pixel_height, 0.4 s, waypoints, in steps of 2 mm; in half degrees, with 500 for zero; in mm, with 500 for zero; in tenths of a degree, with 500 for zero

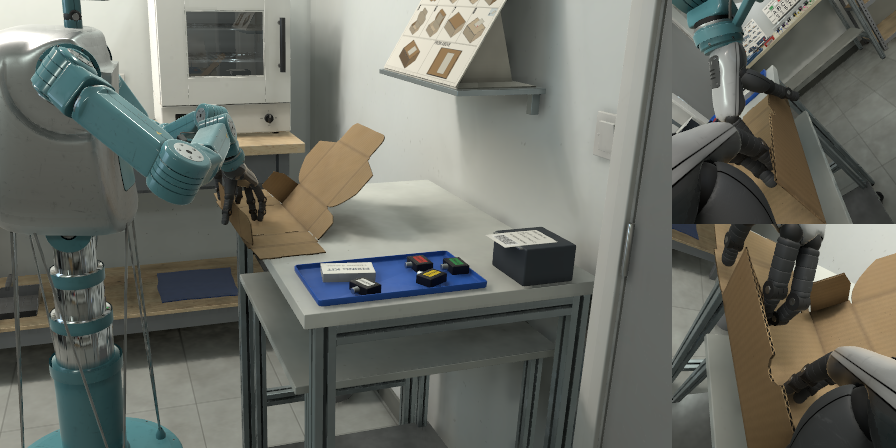R -212 496 1596, -2 98 -18, 53 17 83, 96, tips 15 -10 124, 21 102 125, 4 103 125. L -266 487 1736, 7 99 -12, -48 14 86, 75, tips 15 -2 125, 21 -92 126, 4 -92 126. Base. Camera 1442, 0 30 95, 100 -1 0

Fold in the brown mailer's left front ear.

R240221468497500503498t499504501i500500500m501502501 L232192478500500500501t500500500i500500500m500500500 B500500500
